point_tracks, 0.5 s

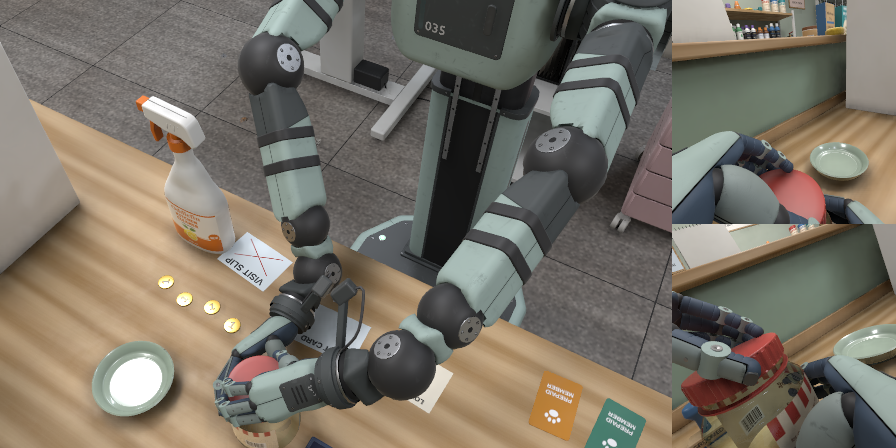R -97 229 785, 14 89 -43, -99 10 -12, 81, tips 14 -15 100, 18 86 105, 3 82 105, -10 82 102. L -100 182 737, -49 7 87, 80 -38 47, 62, tips 17 1 106, 18 -68 106, 3 -80 106, -9 -81 102. Camera 803, -1 -63 -78
0: (251.5, 312.9, 0.837)
1: (298.3, 397.5, 0.791)
2: (219.2, 407.9, 0.780)
3: (0.014, -0.015, 0.100)
4: (0.018, 0.086, 0.105)
5: (0.003, 0.082, 0.105)
6: (-0.010, 0.082, 0.102)
10: (294.3, 391.5, 0.633)
11: (280.2, 358.2, 0.757)
12: (221.0, 392.1, 0.718)
13: (0.017, 0.001, 0.106)
14: (0.018, -0.068, 0.106)
15: (0.003, -0.080, 0.106)
16: (-0.009, -0.081, 0.102)

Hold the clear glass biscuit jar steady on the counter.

0: (251.1, 313.4, 0.838)
1: (294.0, 398.4, 0.791)
2: (223.0, 407.9, 0.781)
3: (0.013, 0.001, 0.105)
4: (0.018, 0.074, 0.108)
5: (0.003, 0.076, 0.106)
6: (-0.010, 0.075, 0.103)
10: (299.7, 381.6, 0.639)
11: (281.0, 351.2, 0.765)
12: (216.4, 402.1, 0.710)
13: (0.013, 0.017, 0.099)
14: (0.018, -0.088, 0.104)
15: (0.003, -0.092, 0.105)
16: (-0.010, -0.091, 0.101)
